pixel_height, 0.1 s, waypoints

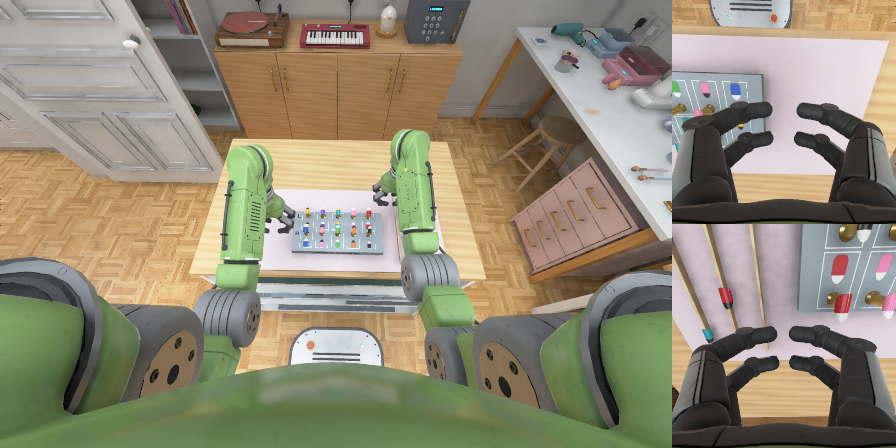R 180 668 460, 0 100 7, -100 0 2, 11, tips 19 -14 131, 18 13 131, -18 13 130, -18 -13 130. L -184 639 341, 0 100 -8, -100 0 2, 23, tips 18 20 131, 18 -20 131, -18 -19 131, -18 20 131. Base. Camera 750, 0 88 48, 100 0 0

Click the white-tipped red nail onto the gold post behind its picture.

R397197078491500500508t500495500i500505500m500506500r500494500 L274227111500500500501t500500500i500500500m500499500r500500500 B500500500
